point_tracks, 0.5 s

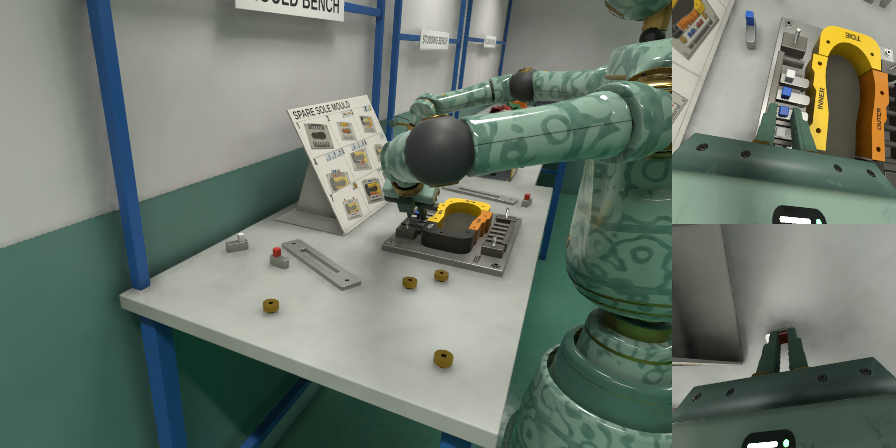R 215 -172 1465, -27 86 43, 32 -34 88, 12. L 189 -25 1052, 28 48 83, 89 19 -42, 20. Base. Camera 409, 3 -93 -37
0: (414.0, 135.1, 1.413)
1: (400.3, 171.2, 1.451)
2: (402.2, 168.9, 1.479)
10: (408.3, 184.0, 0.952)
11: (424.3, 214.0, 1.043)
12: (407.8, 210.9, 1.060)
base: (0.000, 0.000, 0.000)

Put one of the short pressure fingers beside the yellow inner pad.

0: (419.5, 114.0, 1.374)
1: (405.8, 151.5, 1.415)
2: (406.5, 150.2, 1.433)
10: (400.3, 161.1, 0.925)
11: (420.0, 196.9, 1.010)
12: (397.8, 193.0, 1.033)
